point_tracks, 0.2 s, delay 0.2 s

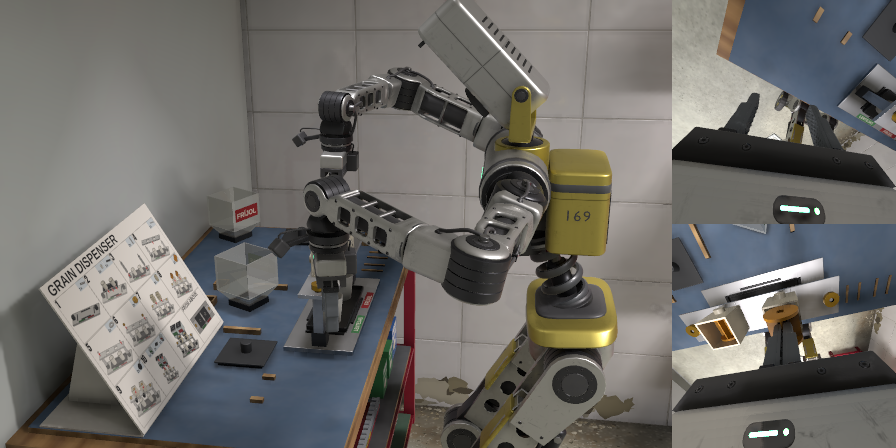R 3 -43 1844, 2 94 35, 20 -35 92, 1. L -10 151 1461, 2 94 35, -9 -35 93, 66. Base. Camera 1628, -3 -94 -35
0: (335.5, 147.8, 1.802)
1: (335.4, 204.2, 1.834)
2: (337.4, 201.0, 1.853)
10: (327.5, 246.9, 1.419)
11: (327.1, 302.1, 1.501)
12: (331.3, 324.8, 1.421)
base: (0.000, 0.000, 0.000)

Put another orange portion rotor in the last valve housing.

0: (335.6, 152.8, 1.805)
1: (335.5, 208.9, 1.838)
2: (337.4, 205.8, 1.857)
10: (327.6, 246.9, 1.420)
11: (327.2, 302.2, 1.502)
12: (331.4, 324.9, 1.421)
